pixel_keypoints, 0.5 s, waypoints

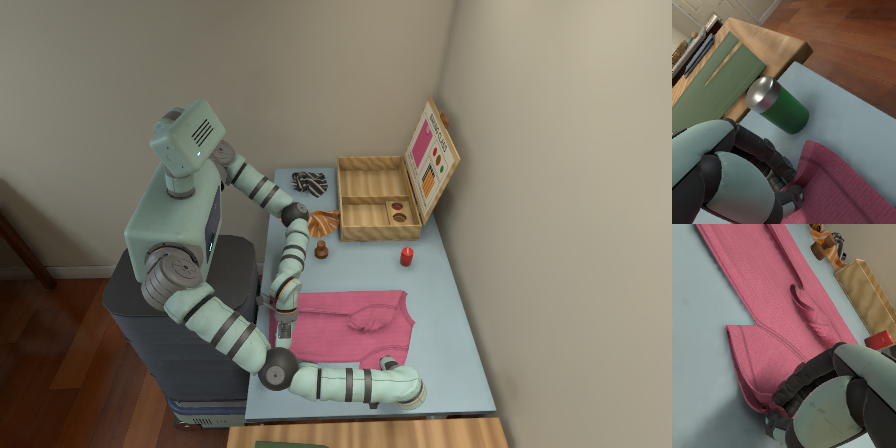R 140 421 1049, 8 70 71, -18 -69 70, 2, tips 14 36 100, 17 49 103, 3 53 103. L -148 369 1097, -2 72 69, -4 -69 72, 0, tips 14 -37 101, 17 -49 103, 3 -50 103. Base. Camera 1042, 2 -72 -70

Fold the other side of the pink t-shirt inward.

R551697505550731507549723501t501507499i500492499m500496499 L444657505448683507447697502t499503502i500502501m500501501 B500500500
